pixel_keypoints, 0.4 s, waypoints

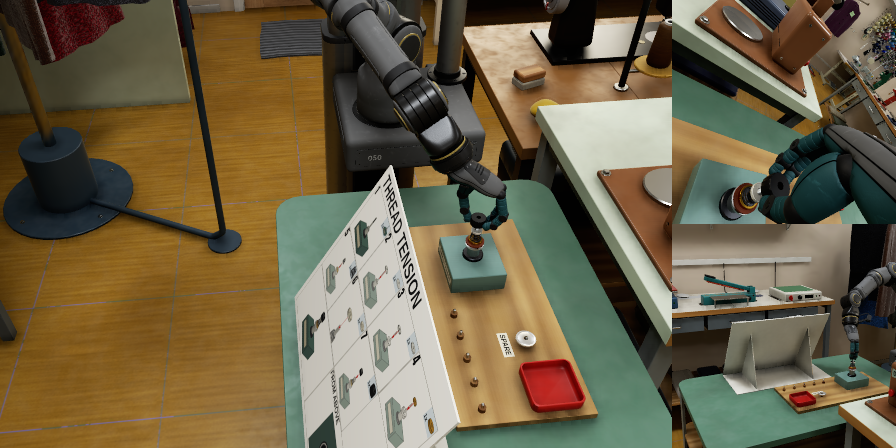R 226 -8 1060, 2 74 67, 91 27 -32, 18, tips 12 22 104, 20 52 105, 5 53 105. Base. Camera 840, -2 -74 -67

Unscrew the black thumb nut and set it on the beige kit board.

R667427476652511481659525477t501514496i499495498m500493497 B500500500
